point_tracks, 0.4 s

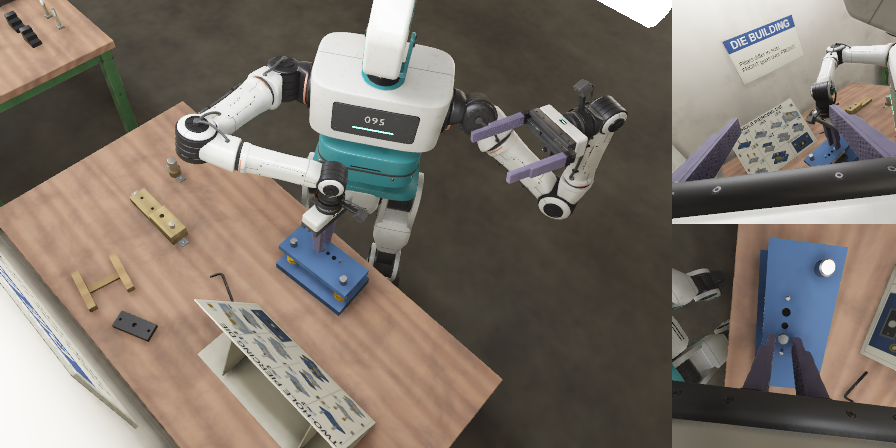R -36 49 1340, -11 57 82, -65 58 -49, 24. L 320 -139 1057, -93 34 -12, -33 -67 66, 128. Base. Camera 1283, 7 -54 -84
0: (325.6, 215.0, 1.242)
1: (326.7, 237.1, 1.351)
2: (315.3, 247.3, 1.329)
10: (546.2, 135.1, 1.071)
11: (475.0, 133.4, 1.106)
12: (513.7, 176.6, 1.008)
base: (0.000, 0.000, 0.000)

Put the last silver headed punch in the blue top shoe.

0: (293.6, 199.2, 1.215)
1: (299.9, 221.3, 1.327)
2: (283.4, 234.5, 1.300)
10: (546.1, 135.1, 1.071)
11: (474.9, 133.4, 1.107)
12: (513.6, 176.6, 1.008)
